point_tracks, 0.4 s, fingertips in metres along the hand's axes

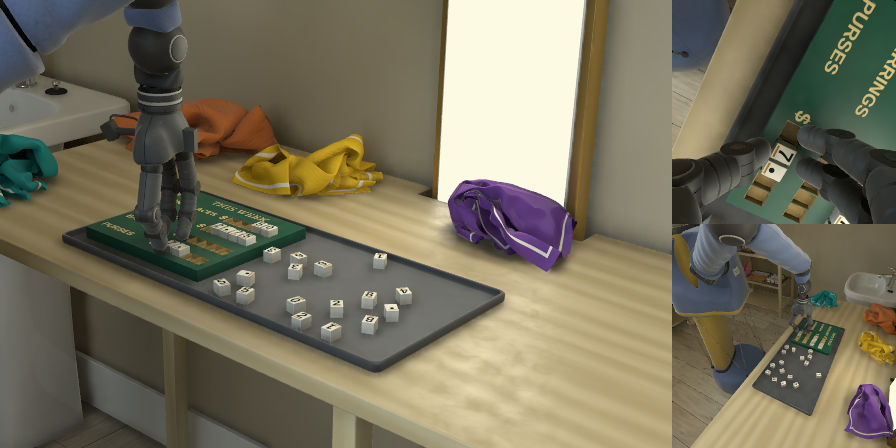R -238 9 1569, -2 93 37, 27 -36 89, 22, tips 0 -23 177, 15 21 178, -15 22 179. Base. Camera 629, 2 -93 -36
0: (161.4, 148.0, 1.524)
1: (159.0, 235.0, 1.550)
2: (171.0, 224.2, 1.588)
3 thumb: (0.000, -0.023, 0.177)
4 index: (0.015, 0.021, 0.178)
5 middle: (-0.015, 0.022, 0.179)
base: (0.000, 0.000, 0.000)

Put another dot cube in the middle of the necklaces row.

0: (175.6, 139.9, 1.507)
1: (174.0, 228.3, 1.532)
2: (184.2, 217.6, 1.570)
5 middle: (-0.015, 0.022, 0.178)
